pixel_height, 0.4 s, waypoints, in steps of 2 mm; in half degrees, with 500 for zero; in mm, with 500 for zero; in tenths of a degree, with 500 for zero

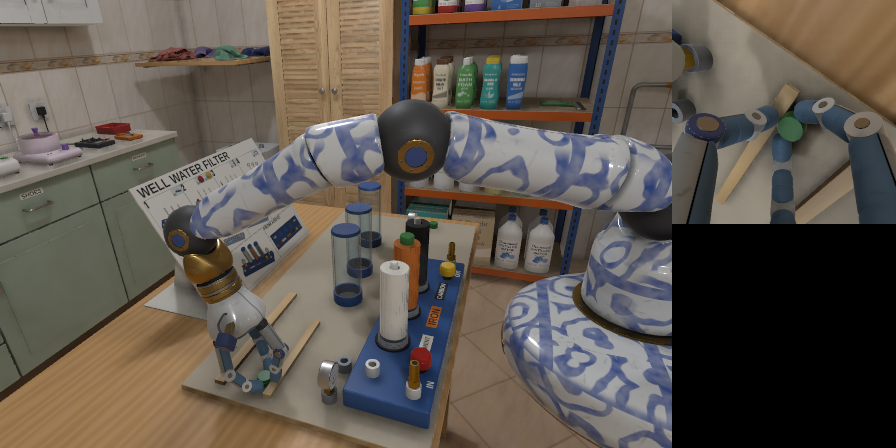R -127 478 503, 34 93 -14, -87 37 34, 19, tips 0 -14 145, 17 8 146, -18 9 146. Base. Camera 1308, -2 41 91, 100 4 0

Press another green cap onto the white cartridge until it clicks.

R271346441500499499485t500500500i493497498m508497497 B500500500
